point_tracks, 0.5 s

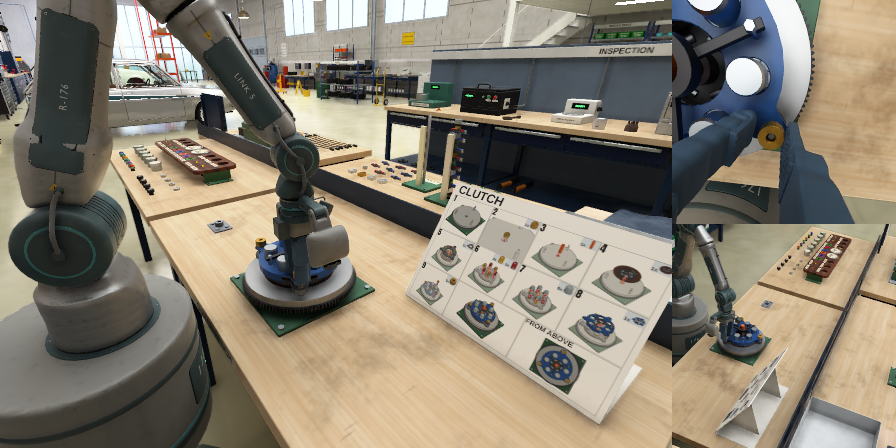R -70 107 706, 1 91 42, 47 36 -80, 30. Base. Camera 494, -1 -91 -42
0: (297.4, 221.8, 0.656)
1: (296.0, 269.8, 0.726)
2: (305.8, 281.8, 0.686)
base: (0.000, 0.000, 0.000)

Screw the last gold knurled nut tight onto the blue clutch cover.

0: (296.1, 207.6, 0.641)
1: (294.7, 257.9, 0.711)
2: (304.7, 269.5, 0.671)
base: (0.000, 0.000, 0.001)
